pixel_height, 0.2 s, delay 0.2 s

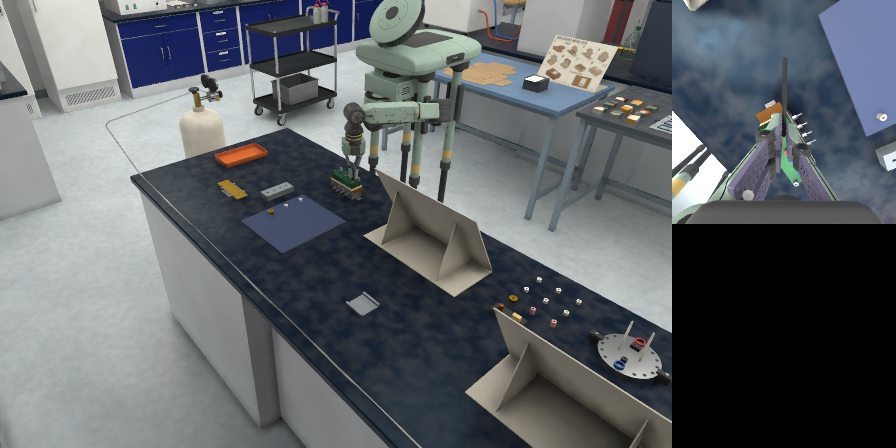R 64 907 1690, 0 100 0, -98 0 -18, 4. Base. Camera 1027, 0 56 83, 100 0 0

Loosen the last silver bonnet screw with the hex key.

R353172120500401500496 B500500500
